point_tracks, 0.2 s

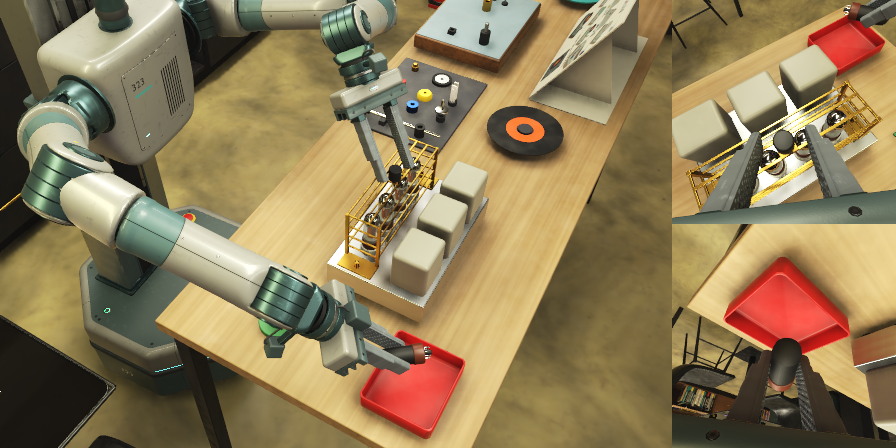R 97 208 1063, 66 43 62, -14 -74 65, 28. L 106 -101 1220, 35 89 29, -81 44 -39, 50. Base. Camera 1048, 0 -66 -75
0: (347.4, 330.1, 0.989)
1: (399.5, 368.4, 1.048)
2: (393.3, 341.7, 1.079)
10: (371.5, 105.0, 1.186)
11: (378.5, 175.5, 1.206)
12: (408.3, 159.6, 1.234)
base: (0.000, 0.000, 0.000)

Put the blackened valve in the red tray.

0: (359.1, 339.8, 1.026)
1: (404.7, 372.8, 1.092)
2: (403.0, 361.9, 1.106)
10: (365.8, 81.0, 1.178)
11: (365.2, 156.2, 1.192)
12: (410.2, 133.2, 1.233)
base: (0.000, 0.000, -0.001)
